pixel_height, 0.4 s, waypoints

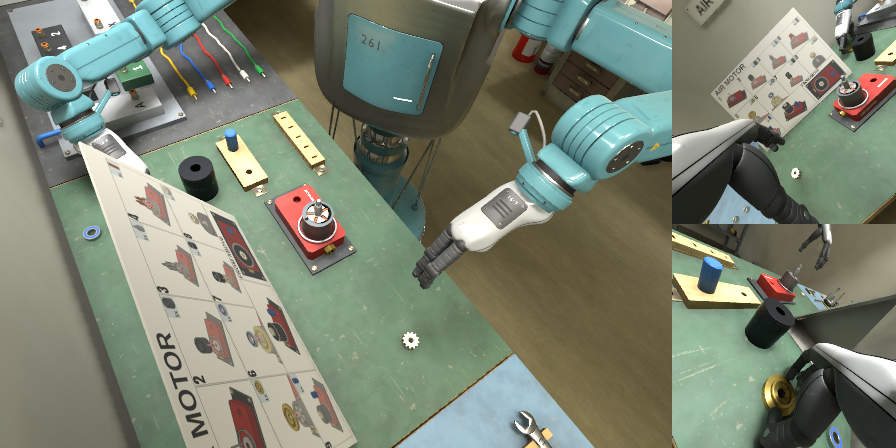R -311 618 446, 0 100 0, 77 0 -64, 28, tips 17 17 108, 17 77 108, 6 44 67. L 203 478 262, 0 100 -1, 85 1 53, 96, tips 15 12 123, 24 -106 124, 6 -107 125. Base. Camera 621, 6 84 54, 100 -8 0

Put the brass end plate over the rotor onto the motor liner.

R141180043500507499485t500516495i502482494m500500497 L455256143t500500500i500501500m500500500 B500500500
